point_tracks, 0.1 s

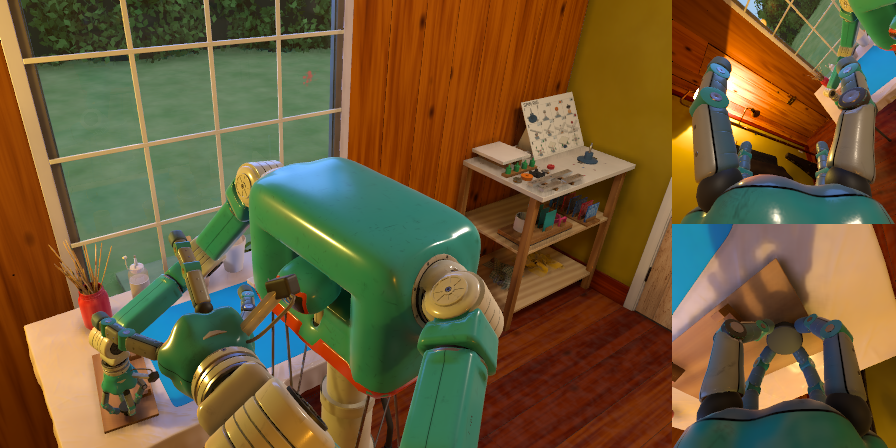R -522 452 1325, -1 87 50, -77 31 -55, 34, tips 0 -23 123, 25 0 123, 0 24 123, -23 0 123. L -160 84 540, -53 -34 78, 84 -11 53, 126, tips 0 73 123, 73 0 123, 0 -73 123, -73 0 123. Base. Camera 1101, 3 -87 -50
0: (116.6, 368.7, 1.265)
1: (136.5, 398.4, 1.340)
2: (115.2, 409.1, 1.310)
3: (0.000, -0.023, 0.123)
4: (0.025, 0.000, 0.123)
5: (0.000, 0.024, 0.123)
6: (-0.023, 0.000, 0.123)
10: (221.1, 370.5, 0.447)
11: (244.7, 292.4, 0.578)
12: (100.7, 320.5, 0.501)
13: (0.000, 0.073, 0.123)
14: (0.073, 0.000, 0.123)
15: (0.000, -0.073, 0.123)
16: (-0.073, 0.000, 0.123)
base: (0.000, 0.000, 0.000)

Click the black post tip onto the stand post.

0: (115.2, 361.8, 1.255)
1: (132.6, 393.6, 1.326)
2: (116.8, 401.3, 1.304)
3: (0.000, -0.014, 0.120)
4: (0.012, 0.000, 0.118)
5: (0.000, 0.012, 0.119)
6: (-0.012, 0.000, 0.119)
10: (221.1, 370.5, 0.447)
11: (244.6, 292.5, 0.578)
12: (100.6, 320.5, 0.501)
